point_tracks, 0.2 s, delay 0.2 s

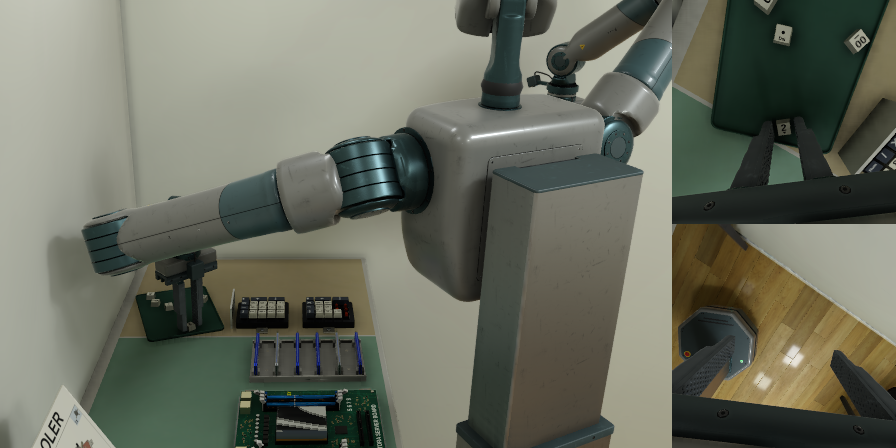R 505 -127 1830, -2 93 38, 89 -16 43, 128. L -325 217 1738, -2 93 38, 73 -25 64, 28. Base. Camera 889, 2 -93 -38
0: (557.3, 118.8, 1.785)
1: (526.0, 172.9, 1.798)
2: (574.6, 165.0, 1.862)
10: (186.0, 272.1, 1.693)
11: (197.8, 317.3, 1.753)
12: (179.6, 324.4, 1.722)
base: (0.000, 0.000, 0.000)

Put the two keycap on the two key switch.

0: (557.4, 118.8, 1.785)
1: (526.1, 172.9, 1.798)
2: (574.6, 165.0, 1.862)
10: (186.1, 273.0, 1.693)
11: (195.5, 319.0, 1.750)
12: (182.2, 324.2, 1.728)
